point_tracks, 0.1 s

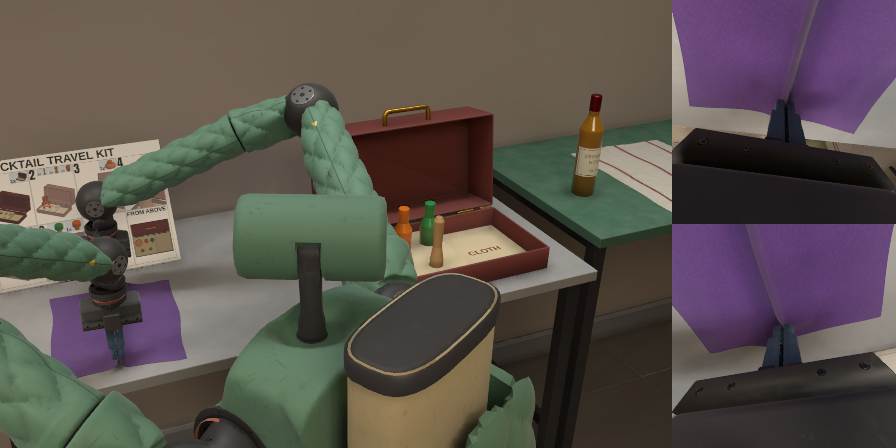R -514 137 1798, 0 89 45, -95 13 -27, 2. L -433 253 1568, 0 90 45, 95 -14 27, 2. Base. Camera 956, 0 -89 -45
0: (101.5, 236.5, 1.744)
1: (113.5, 282.5, 1.801)
2: (103.5, 284.0, 1.795)
10: (108.6, 299.1, 1.514)
11: (122.2, 349.7, 1.571)
12: (110.8, 351.7, 1.565)
base: (0.000, 0.000, 0.000)

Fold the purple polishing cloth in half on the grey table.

0: (98.9, 216.4, 1.720)
1: (111.5, 263.5, 1.778)
2: (100.7, 265.1, 1.772)
10: (106.0, 277.0, 1.491)
11: (120.2, 329.1, 1.548)
12: (107.8, 331.1, 1.542)
